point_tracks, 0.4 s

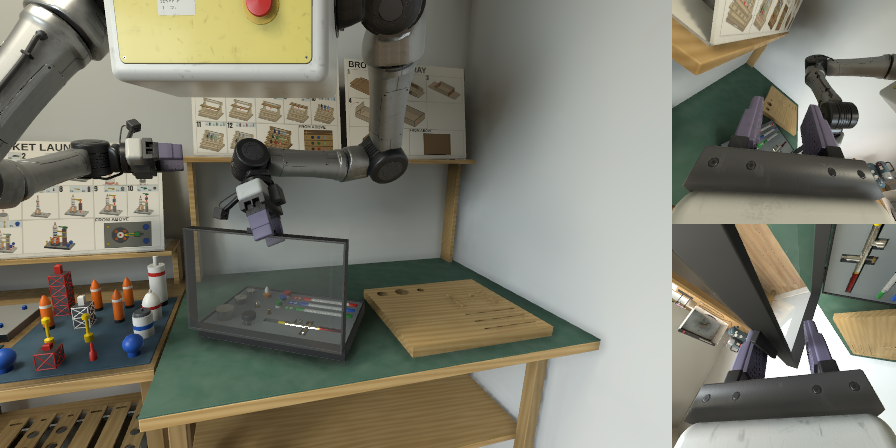R -131 22 669, 30 90 -31, 22 25 94, 46. L -387 -161 833, 91 -8 40, 36 -31 -88, 47. Base. Camera 422, 2 -98 -22
0: (254.3, 181.7, 0.707)
1: (261.2, 230.5, 0.638)
2: (274.8, 237.9, 0.700)
10: (119.6, 156.9, 0.785)
11: (176.0, 150.2, 0.804)
12: (177.4, 163.3, 0.863)
base: (0.000, 0.000, 0.000)

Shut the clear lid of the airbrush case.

0: (259.2, 172.6, 0.724)
1: (273.9, 226.5, 0.692)
2: (286.5, 223.3, 0.755)
10: (119.6, 156.8, 0.785)
11: (176.1, 150.2, 0.804)
12: (177.5, 163.3, 0.863)
